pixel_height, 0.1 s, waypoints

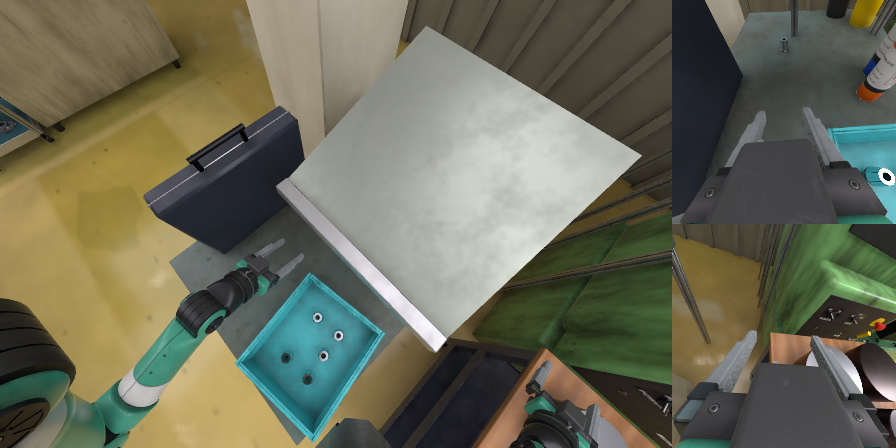R 482 600 -130, 78 54 33, 54 -29 -79, 80. L -118 612 165, 49 60 63, 79 0 -61, 54. Base. Camera 729, 0 93 36, 100 0 0

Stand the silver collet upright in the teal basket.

R559384107 L290252095501501500500
